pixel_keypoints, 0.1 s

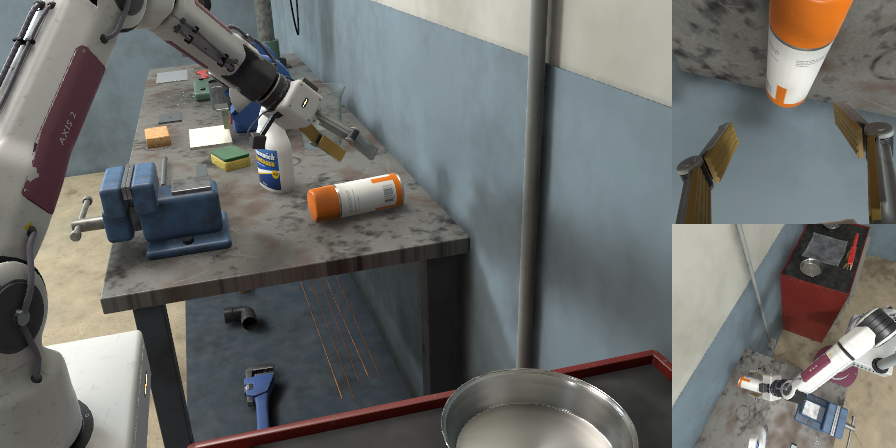R 31 -133 1256, 73 50 47, -51 -5 86, 100. Camera 521, -8 -91 -41

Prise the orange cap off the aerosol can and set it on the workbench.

R462354506525416505497401507
